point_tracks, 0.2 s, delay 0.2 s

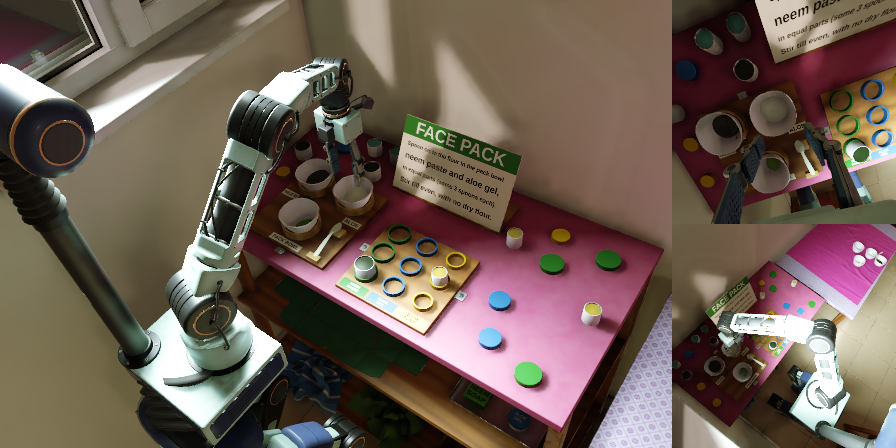R 26 -129 1517, 14 69 71, 71 43 -55, 68. Base. Camera 1146, -13 -68 -72
0: (339.2, 131.8, 1.432)
1: (332.8, 163.8, 1.542)
2: (358.8, 177.7, 1.493)
base: (0.000, 0.000, 0.000)

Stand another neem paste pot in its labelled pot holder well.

0: (354.3, 107.3, 1.489)
1: (348.1, 139.0, 1.601)
2: (372.3, 152.6, 1.550)
